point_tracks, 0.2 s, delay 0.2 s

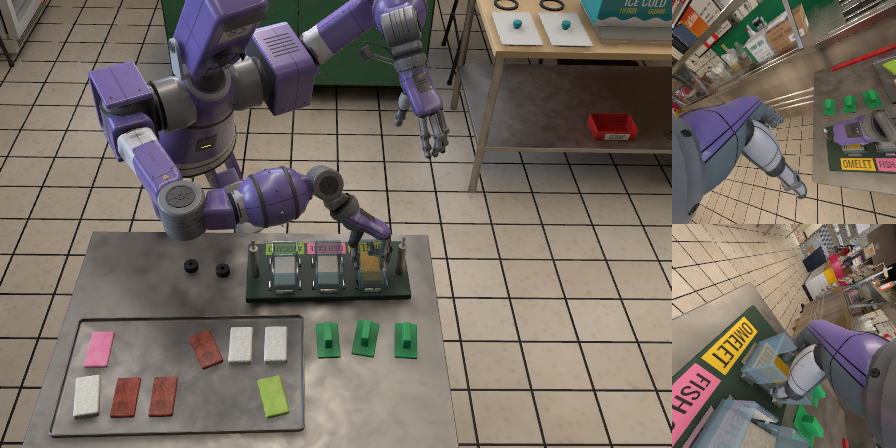R 78 86 1553, -1 92 39, 100 -2 6, 26, tips 15 17 125, 15 74 126, 6 43 69, -10 41 61. L 162 -180 1456, -3 71 70, -50 -62 61, 96, tips 15 12 123, 21 -106 124, 4 -106 125, -13 -107 122. Base. Camera 2019, 3 -71 -70
0: (371.6, 211.8, 1.507)
1: (359.7, 262.5, 1.552)
2: (380.7, 262.0, 1.555)
3: (0.015, 0.017, 0.125)
4: (0.015, 0.074, 0.126)
5: (0.006, 0.043, 0.069)
6: (-0.010, 0.041, 0.061)
10: (419.8, 86.3, 1.372)
11: (397.9, 120.8, 1.491)
12: (429.7, 151.2, 1.420)
13: (0.015, 0.012, 0.123)
14: (0.021, -0.106, 0.124)
15: (0.004, -0.106, 0.125)
16: (-0.013, -0.107, 0.122)
base: (0.000, 0.000, 0.000)

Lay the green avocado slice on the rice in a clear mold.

0: (371.6, 211.7, 1.506)
1: (358.0, 262.5, 1.552)
2: (382.4, 262.0, 1.555)
3: (0.015, 0.012, 0.125)
4: (0.015, 0.080, 0.126)
5: (0.006, 0.043, 0.074)
6: (-0.010, 0.040, 0.064)
10: (419.9, 86.3, 1.372)
11: (398.0, 120.8, 1.491)
12: (429.7, 151.2, 1.420)
